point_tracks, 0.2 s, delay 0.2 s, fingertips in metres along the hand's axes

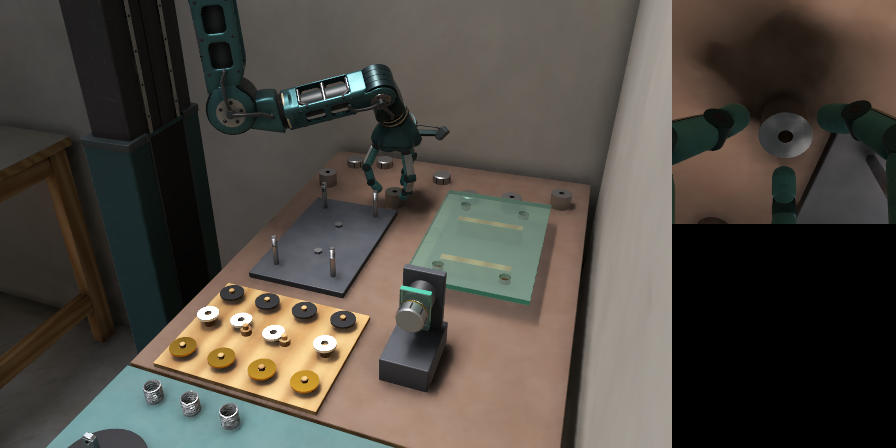R 124 -79 1269, 3 86 50, -60 42 -69, 53, tips 0 -36 152, 30 17 153, -30 17 153. Base. Camera 619, -3 -86 -51
0: (395.4, 131.3, 1.209)
1: (403.4, 178.7, 1.295)
2: (384.8, 191.9, 1.244)
3 thumb: (0.000, -0.036, 0.152)
4 index: (0.030, 0.017, 0.153)
5 middle: (-0.030, 0.017, 0.153)
base: (0.000, 0.000, 0.000)

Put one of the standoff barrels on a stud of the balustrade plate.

0: (395.3, 137.8, 1.216)
1: (401.6, 185.8, 1.296)
2: (386.8, 196.5, 1.256)
3 thumb: (0.000, -0.029, 0.152)
4 index: (0.022, 0.013, 0.153)
5 middle: (-0.022, 0.013, 0.153)
